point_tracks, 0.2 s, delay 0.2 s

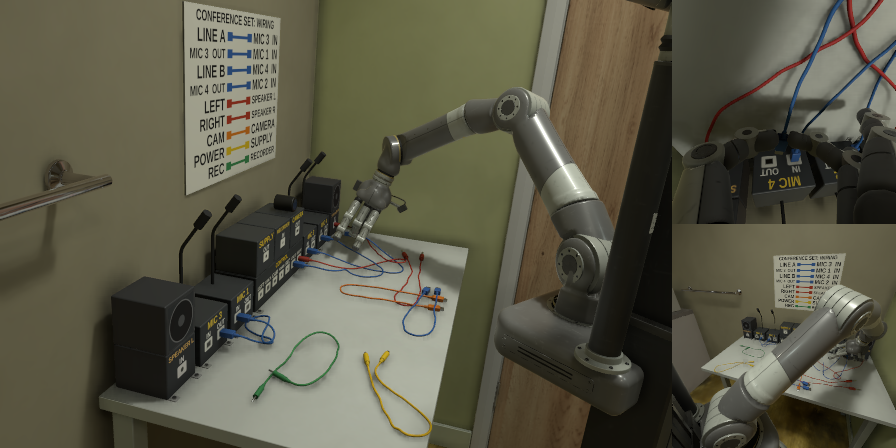R 53 33 1649, -44 87 21, -22 13 -97, 10, tips 0 -19 158, 30 102 173, 0 14 160, -30 99 174. Camera 574, 7 -95 -30
0: (371.3, 198.3, 1.623)
1: (353.9, 233.5, 1.663)
2: (352.0, 235.0, 1.634)
3: (0.000, -0.019, 0.158)
4: (0.030, 0.102, 0.173)
5: (0.000, 0.014, 0.160)
6: (-0.030, 0.099, 0.174)

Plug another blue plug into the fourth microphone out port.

0: (364.1, 199.2, 1.636)
1: (345.9, 233.2, 1.677)
2: (344.8, 234.6, 1.658)
3: (0.000, -0.013, 0.155)
4: (0.030, 0.096, 0.176)
5: (0.000, 0.005, 0.154)
6: (-0.030, 0.095, 0.176)
